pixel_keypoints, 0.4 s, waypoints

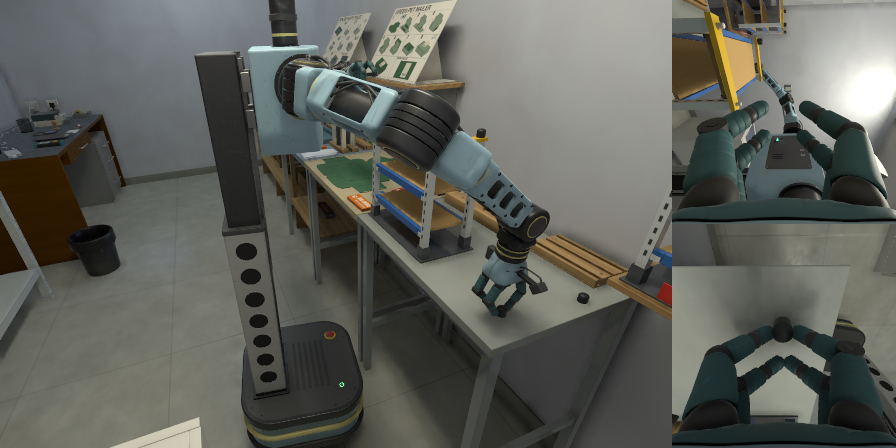R 350 175 780, 1 84 54, -93 20 -30, 16, tips 18 -17 130, 19 15 129, -19 7 127, -19 -7 126. L 108 -477 1164, 35 44 -83, -6 -87 -49, 31, tips 19 23 131, 19 -23 131, -19 -23 131, -19 23 130. Base. Camera 1350, -3 -88 -47

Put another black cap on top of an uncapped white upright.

R668481467658550467650554473t500508498i500488497m500497500r500502499 L517278500531272502532293498i500499500m500500500r500501500 B500500500
